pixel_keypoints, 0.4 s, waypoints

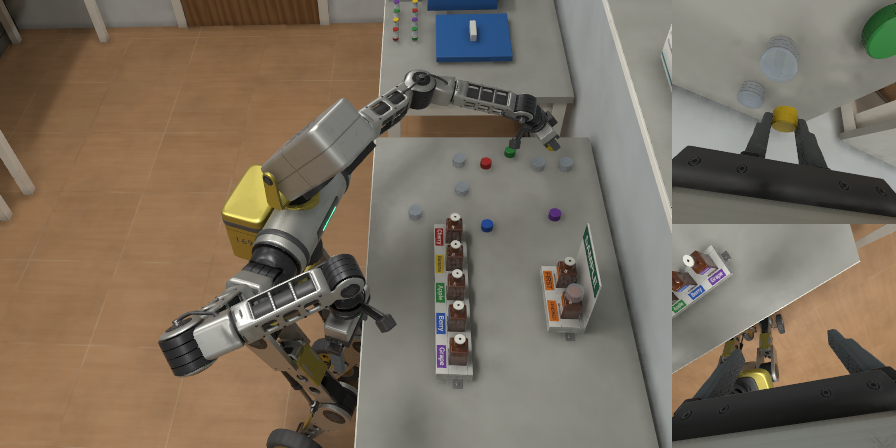R 29 222 1310, 8 64 76, -38 73 -58, 110. L 626 -237 1981, 59 36 73, -34 -70 62, 31. Base. Camera 1469, -8 -64 -76

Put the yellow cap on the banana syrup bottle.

R510620500 L677381450687400454696413457
